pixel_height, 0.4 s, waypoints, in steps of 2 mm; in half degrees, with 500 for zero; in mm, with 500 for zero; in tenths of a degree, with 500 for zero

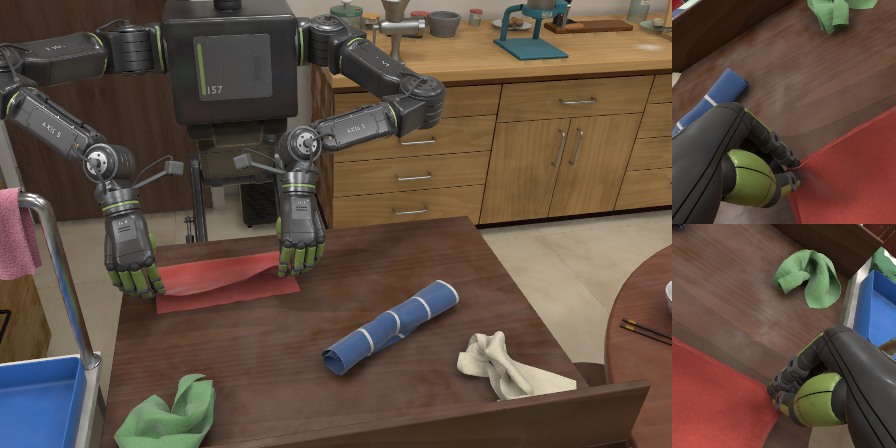R -300 661 814, 15 99 6, 25 2 -97, 0, tips 14 44 124, 22 50 125, 4 50 125, -13 47 122, -27 49 110. L -83 665 874, -17 98 -2, -23 -2 97, 0, tips 16 -37 125, 22 -51 126, 3 -46 125, -13 -47 121, -28 -49 109. Base. Camera 1496, 1 54 84, 100 -1 0

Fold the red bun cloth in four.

R157299410501499500501t502509497i499493497m500497499r500500500l500501500 L286280408501500500501t501487496i499508497m500502499r500500500l500500500 B500500500
